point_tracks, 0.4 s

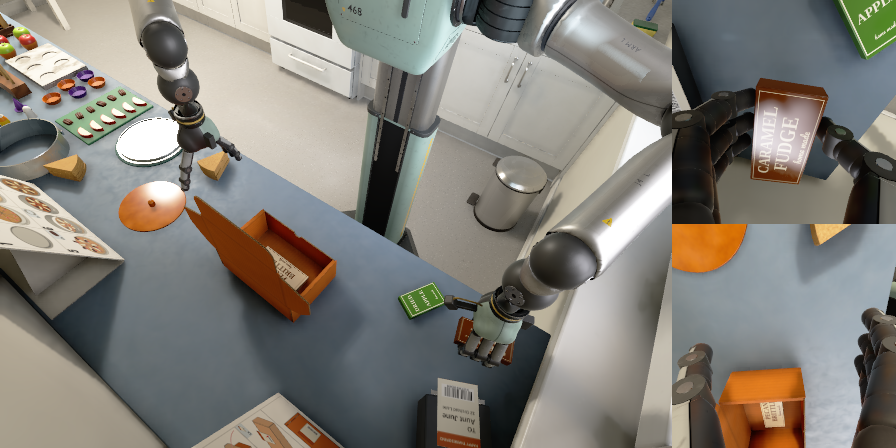R -316 -140 899, -3 57 82, 62 -63 46, 126, tips 0 -76 145, 23 73 147, 0 74 146, -23 74 146. L 283 225 727, -3 58 81, 32 -77 56, 50, tips 0 36 145, 23 -30 147, 0 -32 147, -23 -38 147. Base. Camera 1672, 3 -58 -81
0: (194.4, 128.9, 0.800)
1: (184.4, 183.7, 0.865)
2: (230.4, 150.8, 0.933)
3: (0.000, -0.076, 0.145)
4: (0.023, 0.073, 0.147)
5: (0.000, 0.074, 0.146)
6: (-0.023, 0.074, 0.146)
10: (498.9, 311.9, 0.630)
11: (476.8, 318.7, 0.747)
12: (473.3, 351.2, 0.708)
13: (0.000, 0.036, 0.145)
14: (0.023, -0.030, 0.147)
15: (0.000, -0.032, 0.147)
16: (-0.023, -0.038, 0.147)
base: (0.000, 0.000, 0.000)

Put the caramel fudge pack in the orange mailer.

0: (193.7, 129.2, 0.801)
1: (183.9, 184.0, 0.865)
2: (229.8, 151.1, 0.933)
3: (0.000, -0.075, 0.145)
4: (0.023, 0.074, 0.147)
5: (0.000, 0.074, 0.147)
6: (-0.023, 0.074, 0.147)
10: (447.2, 279.3, 0.618)
11: (433.4, 294.5, 0.731)
12: (427.0, 318.9, 0.701)
13: (0.000, 0.019, 0.141)
14: (0.023, -0.016, 0.143)
15: (0.000, -0.019, 0.144)
